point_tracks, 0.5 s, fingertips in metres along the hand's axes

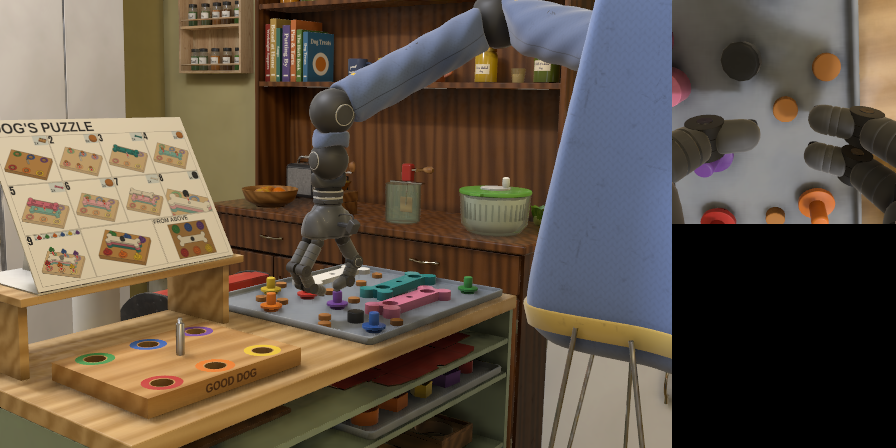R -19 135 1681, -2 99 16, -78 8 -62, 32, tips 0 -29 159, 15 26 160, -15 26 160. Base. Camera 1338, 1 -99 -15
0: (326.6, 231.2, 1.662)
1: (335.9, 288.5, 1.697)
2: (315.2, 292.0, 1.665)
3 thumb: (0.000, -0.029, 0.159)
4 index: (0.015, 0.026, 0.160)
5 middle: (-0.015, 0.026, 0.160)
base: (0.000, 0.000, 0.000)

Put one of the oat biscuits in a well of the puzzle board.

0: (324.9, 256.8, 1.673)
1: (333.9, 313.2, 1.708)
2: (313.9, 317.1, 1.677)
3 thumb: (0.000, -0.026, 0.159)
4 index: (0.015, 0.024, 0.160)
5 middle: (-0.015, 0.024, 0.160)
